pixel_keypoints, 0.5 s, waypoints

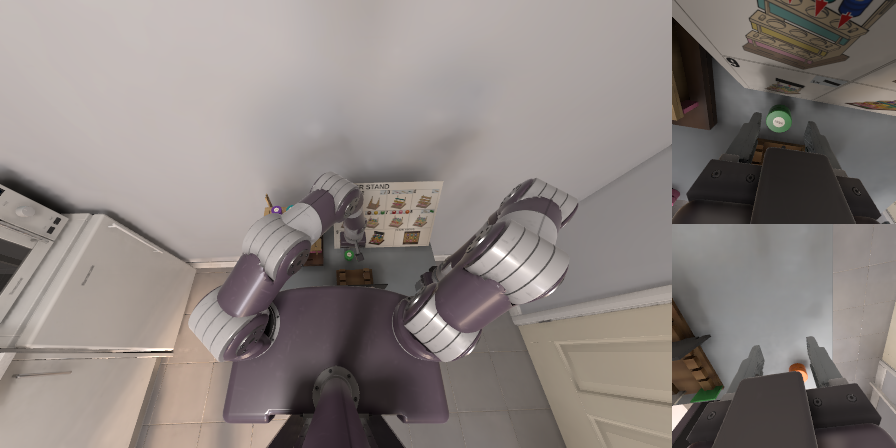R 338 235 827, -1 49 87, 100 -3 2, 62. L 63 107 933, 0 50 87, 100 -3 2, 62. Base. Head 0 60. Camera 920, 0 -50 -87

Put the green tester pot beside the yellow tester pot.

R614635462588643466611641466 L516517501524536501504537501 B500500500
